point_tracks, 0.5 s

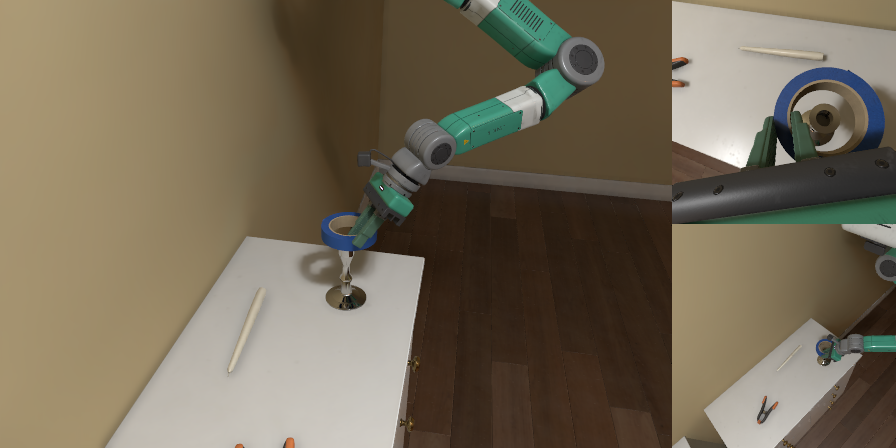R 41 25 1140, -59 77 25, -27 -48 83, 18. Camera 785, 0 -86 -51
0: (394.4, 187.2, 1.110)
1: (359.3, 241.0, 1.124)
2: (353.3, 231.0, 1.156)

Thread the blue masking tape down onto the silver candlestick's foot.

0: (394.3, 202.4, 1.123)
1: (358.2, 252.8, 1.146)
2: (354.9, 247.0, 1.164)
